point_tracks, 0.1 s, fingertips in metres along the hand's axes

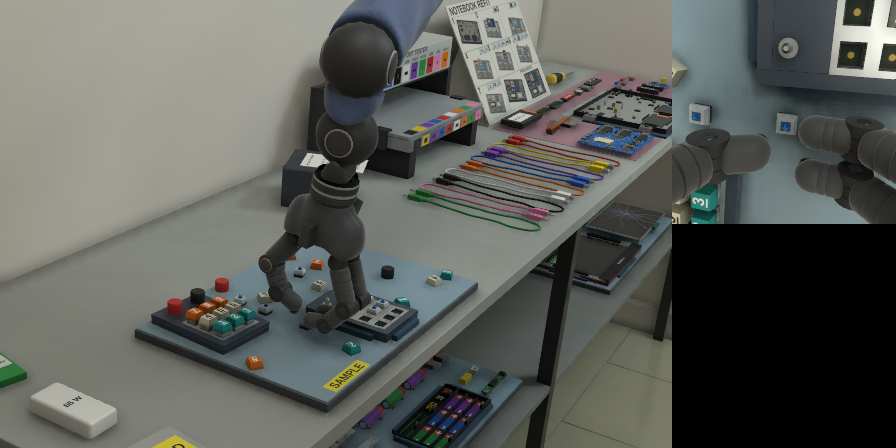R -43 122 1357, -21 87 44, 82 40 -40, 16, tips 0 -20 158, 15 18 160, -15 18 160. Base. Camera 654, 7 -93 -37
0: (321.5, 236.1, 1.304)
1: (292.4, 308.5, 1.364)
2: (313.9, 320.0, 1.350)
3 thumb: (0.000, -0.020, 0.158)
4 index: (0.015, 0.018, 0.160)
5 middle: (-0.015, 0.018, 0.160)
base: (0.000, 0.000, 0.000)

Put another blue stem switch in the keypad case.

0: (321.7, 239.9, 1.306)
1: (292.6, 311.8, 1.366)
2: (314.1, 323.3, 1.352)
4 index: (0.015, 0.019, 0.160)
